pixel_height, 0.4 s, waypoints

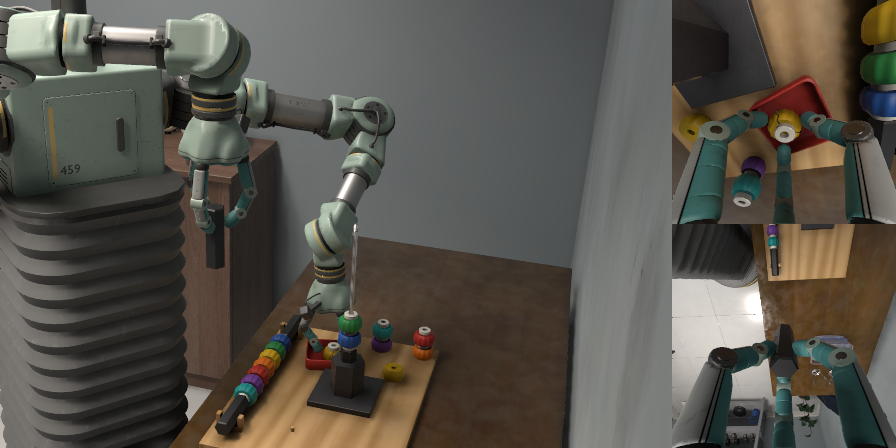R -150 461 1130, 0 100 0, 67 0 -75, 21, tips 0 -19 146, 17 9 146, -16 9 146. L 35 877 1507, 9 100 -1, -100 9 3, 44, tips 0 30 147, 26 -15 147, -26 -15 146. Base. Camera 925, 2 38 93, 100 -5 0

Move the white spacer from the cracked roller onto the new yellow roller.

R214217464500500500484t500510495i490494495m510492495 L334311123501492505501t500500500i500500500m500500500 B500500500
